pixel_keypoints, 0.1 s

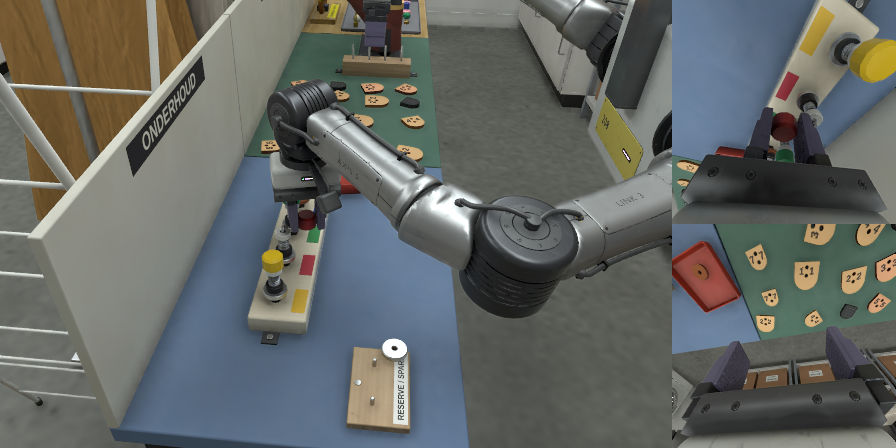R 82 -394 1116, -1 79 61, 11 -60 79, 94. L -44 -10 823, -1 79 61, -99 10 -14, 28. Camera 608, 1 -79 -61

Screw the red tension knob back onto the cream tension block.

R542129499 L449369476447480477459473479
